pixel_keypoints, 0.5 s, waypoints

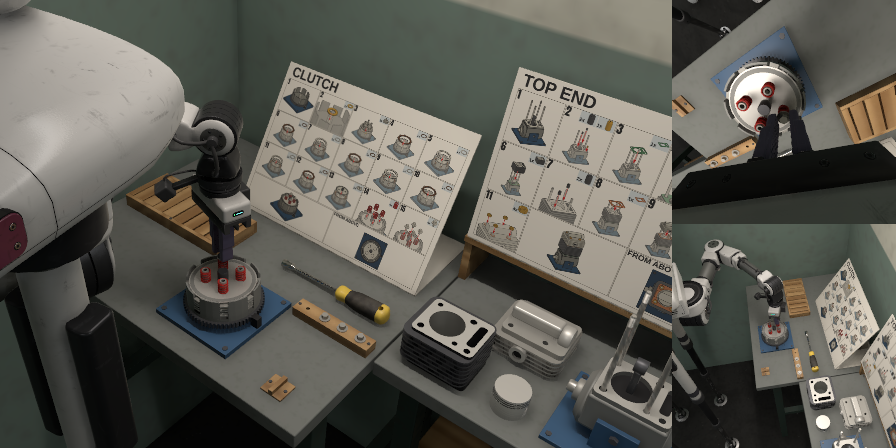R -185 41 1164, -6 80 59, -58 -51 63, 16. Base. Camera 1643, 6 -80 -59

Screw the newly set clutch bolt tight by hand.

R385444500398535512375535488 B500500500
